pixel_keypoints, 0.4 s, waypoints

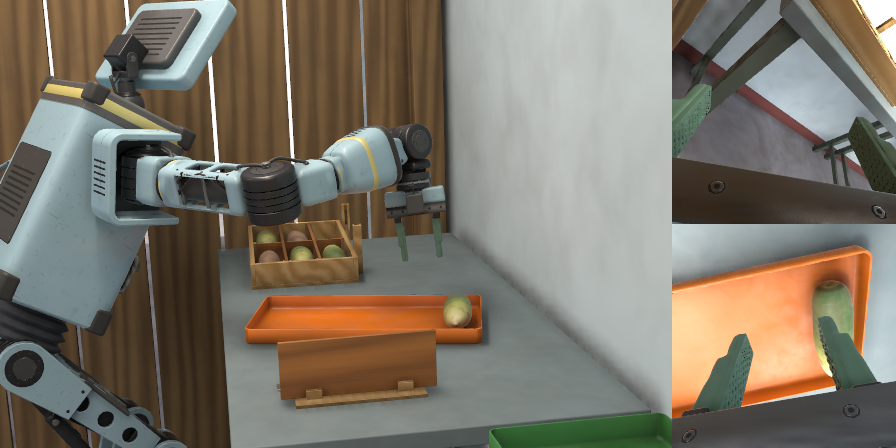R 162 54 1922, 13 99 5, 99 -13 -10, 54. L -508 85 2525, 97 24 -5, 4 -37 -93, 110. Base. Camera 585, -5 -98 -21

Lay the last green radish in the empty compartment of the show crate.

R619494447599594439640594437 L250532500 B500500500
